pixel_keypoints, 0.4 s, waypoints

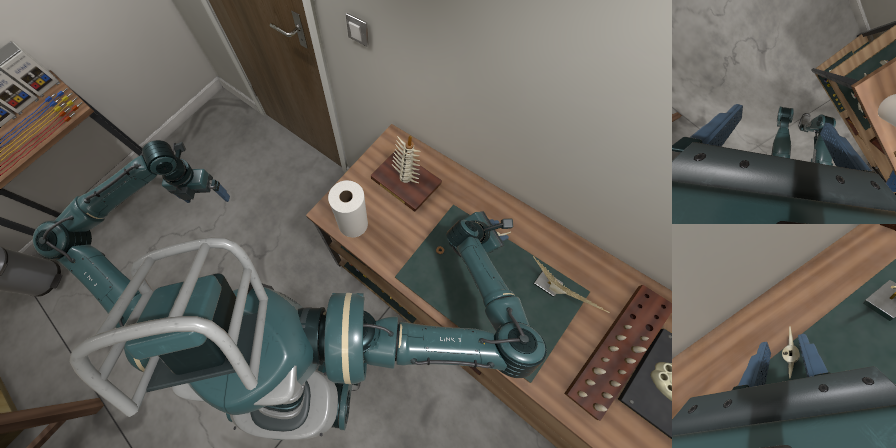R 487 20 967, 77 -4 63, 35 86 -38, 40. L -374 -76 934, 14 36 92, 99 -2 -15, 110. Base. Camera 1032, -14 -36 -92

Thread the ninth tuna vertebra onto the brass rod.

R639519531653503528663529529 B500500500
